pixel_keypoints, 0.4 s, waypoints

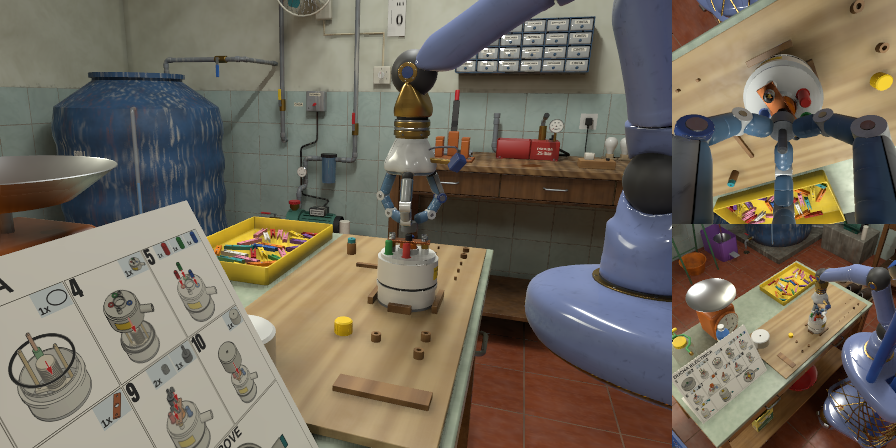R 126 -1 879, 0 97 25, -96 7 -27, 20, tips 0 -19 132, 15 9 133, -15 8 133. Base. Camera 371, 1 -97 -25

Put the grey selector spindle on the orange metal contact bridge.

R574403500577505500563506504t500504498i496497497m505498497 B500500500
